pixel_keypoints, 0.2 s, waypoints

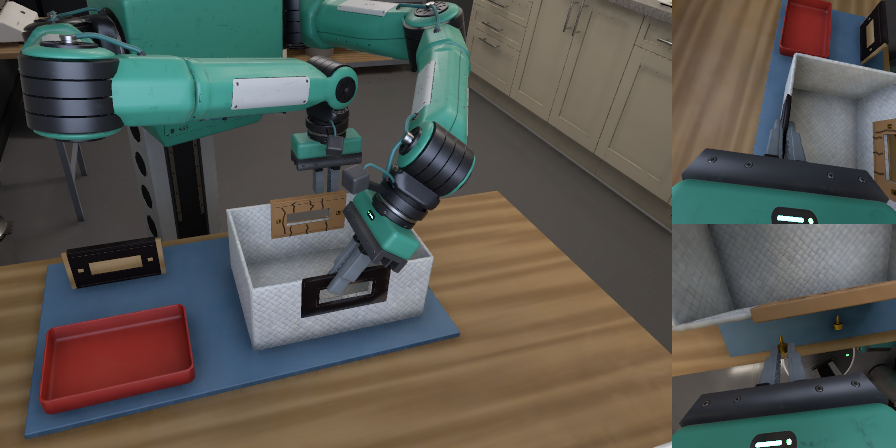R -19 -44 945, -3 84 54, -95 15 -28, 11. L 0 77 717, -58 75 31, -31 -57 76, 5. Camera 590, 5 -81 -58

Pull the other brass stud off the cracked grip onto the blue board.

R489395523493485520482487524 L554484500497577497502591502
